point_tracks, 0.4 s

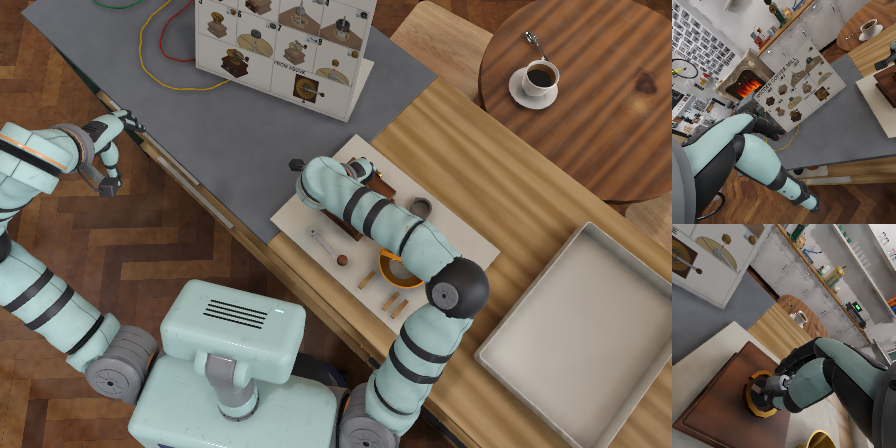R 42 -86 1021, 1 30 95, 76 -62 19, 24, tips 14 19 104, 18 55 105, 3 57 106. L -332 -111 771, 0 31 95, -21 93 -30, 81, tips 13 10 103, 18 -89 104, 3 -90 105. Base. Camera 1073, 0 -30 -95
0: (356.9, 157.6, 0.907)
1: (346.9, 188.4, 1.017)
2: (362.6, 175.8, 1.026)
3: (0.014, 0.019, 0.104)
4: (0.018, 0.055, 0.105)
5: (0.003, 0.057, 0.106)
10: (90.6, 114.2, 0.657)
11: (115.7, 181.9, 0.756)
12: (137.4, 125.9, 0.786)
13: (0.013, 0.010, 0.103)
14: (0.018, -0.089, 0.104)
15: (0.003, -0.090, 0.105)
base: (0.000, 0.000, 0.000)

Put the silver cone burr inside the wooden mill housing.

0: (356.7, 160.1, 0.917)
1: (349.3, 188.3, 1.029)
2: (359.8, 179.9, 1.034)
3: (0.014, 0.035, 0.100)
4: (0.017, 0.047, 0.103)
5: (0.004, 0.049, 0.103)
10: (90.5, 114.4, 0.657)
11: (115.5, 182.0, 0.756)
12: (137.2, 126.0, 0.786)
